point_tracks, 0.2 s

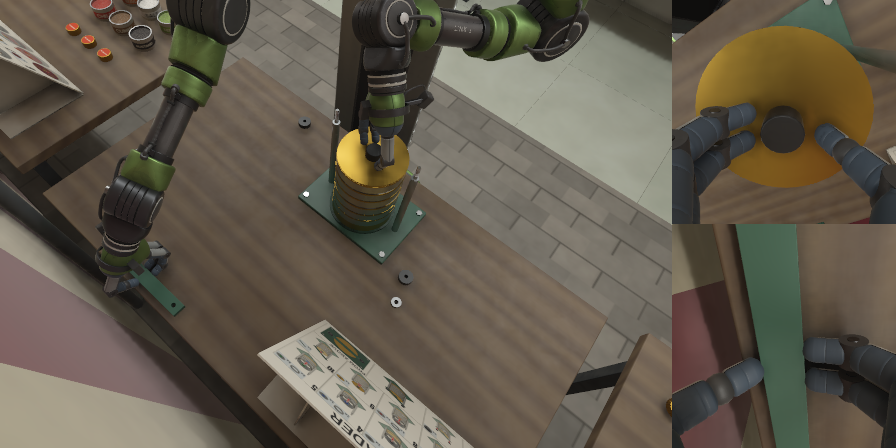R -399 111 877, -6 46 88, 65 -65 39, 25, tips 0 -22 129, 12 20 131, -12 21 130. L 73 -139 789, -7 44 90, 24 88 -41, 44, tips 0 32 145, 12 -29 147, -12 -29 147. Base. Camera 851, 6 -46 -89
0: (121.8, 253.1, 0.771)
1: (135.0, 283.7, 0.868)
2: (153.0, 268.6, 0.886)
3: (0.000, -0.022, 0.129)
4: (0.012, 0.020, 0.131)
5: (-0.012, 0.021, 0.130)
10: (384.8, 105.0, 0.681)
11: (378.5, 162.8, 0.776)
12: (369.1, 135.4, 0.802)
13: (0.000, 0.032, 0.145)
14: (0.012, -0.029, 0.147)
15: (-0.012, -0.029, 0.147)
base: (0.000, 0.000, 0.000)

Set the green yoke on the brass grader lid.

0: (121.8, 252.2, 0.770)
1: (138.6, 280.0, 0.871)
2: (149.8, 270.5, 0.882)
3: (0.000, -0.013, 0.125)
4: (0.012, 0.014, 0.128)
5: (-0.012, 0.015, 0.128)
10: (385.8, 100.1, 0.671)
11: (379.4, 159.6, 0.766)
12: (369.7, 131.3, 0.793)
14: (0.012, -0.030, 0.147)
15: (-0.012, -0.030, 0.147)
